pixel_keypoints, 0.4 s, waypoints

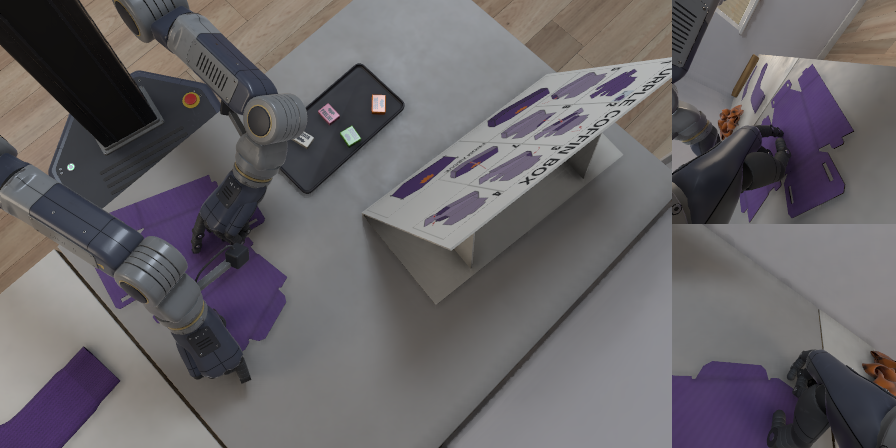R -167 190 897, -3 20 98, 50 85 -16, 29, tips 16 16 107, 16 77 108, 6 43 74, -10 40 66, -21 39 60. L -165 12 941, 8 51 86, 79 -55 25, 0, tips 33 -78 95, 29 -116 119, 5 -40 64, -10 -38 59, -22 -37 55. Base. Camera 916, 0 -26 -97

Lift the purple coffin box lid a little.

R380673509386655507399692508t500500500i500500500m499500499r500499500l501500499 L379455509406506510396516511t500500500i502515505m500500501r500500500l501500501 B500500500
